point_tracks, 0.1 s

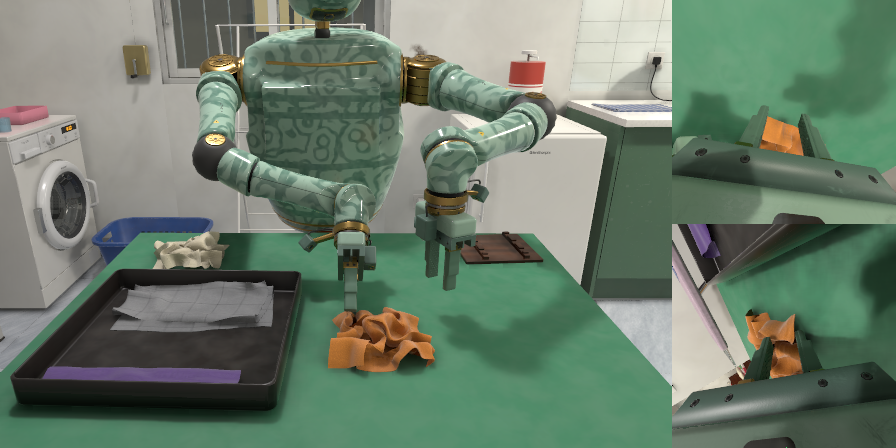R 25 145 888, -2 88 -48, 1 48 88, 33. L 178 89 883, 1 94 35, 39 32 -86, 43. Base. Camera 479, -1 -93 -36
0: (350.1, 244.5, 0.946)
1: (349.6, 302.0, 0.865)
2: (349.2, 312.3, 0.911)
10: (443.9, 208.7, 0.840)
11: (450.1, 282.9, 0.856)
12: (429.4, 267.8, 0.910)
base: (0.000, 0.000, 0.000)

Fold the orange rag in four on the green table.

0: (349.7, 245.5, 0.946)
1: (349.1, 302.9, 0.866)
2: (348.8, 313.3, 0.912)
10: (444.1, 209.0, 0.840)
11: (450.3, 283.3, 0.855)
12: (429.5, 268.1, 0.910)
